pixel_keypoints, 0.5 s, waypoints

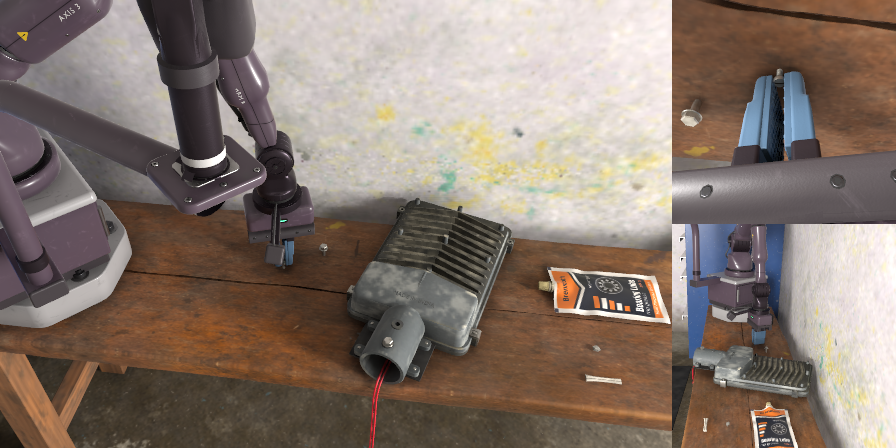R -82 42 958, 0 74 67, -98 14 -16, 6. Camera 695, 0 -74 -67

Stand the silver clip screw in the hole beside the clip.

R447428470463521474442528472
